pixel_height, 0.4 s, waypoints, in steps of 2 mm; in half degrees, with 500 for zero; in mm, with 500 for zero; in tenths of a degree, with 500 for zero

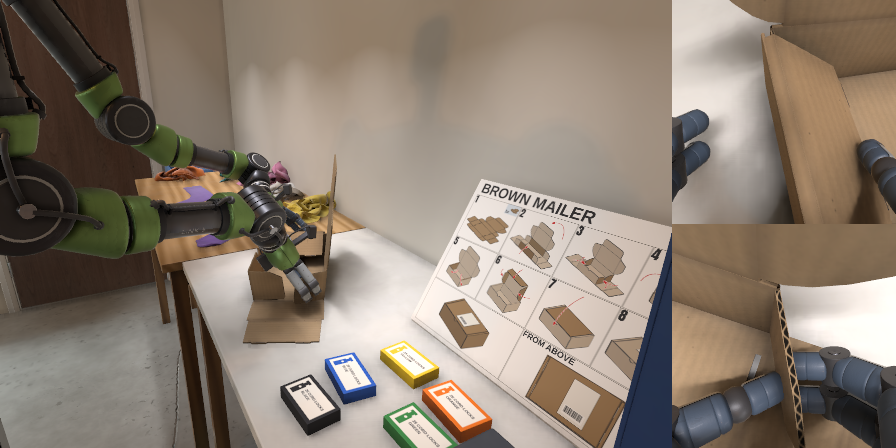R -55 416 769, 48 87 10, 40 -12 -91, 0, tips 0 -7 127, 12 7 130, -12 6 130. L -105 391 1018, 64 74 -21, -27 -4 -96, 100, tips 0 59 146, 12 -58 147, -12 -58 146. Base. Camera 1222, 0 32 95, 100 1 0

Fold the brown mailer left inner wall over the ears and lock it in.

R309294402500500500500t500513492i500487493m500486491 L298237418508518523482t500500499i500519492m500521491 B500500500
